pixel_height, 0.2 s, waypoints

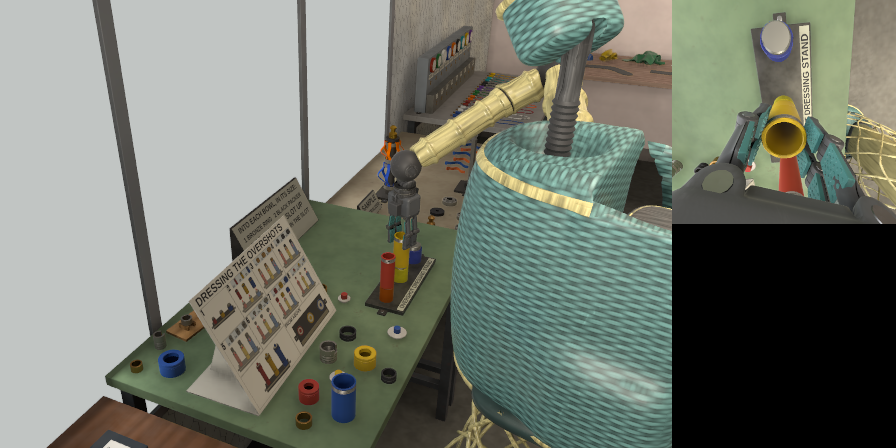R 197 910 1606, 1 100 0, 68 0 -73, 45. Base. Camera 1064, 0 47 88, 100 0 0

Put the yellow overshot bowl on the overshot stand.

R401237156500500500510 B500500500
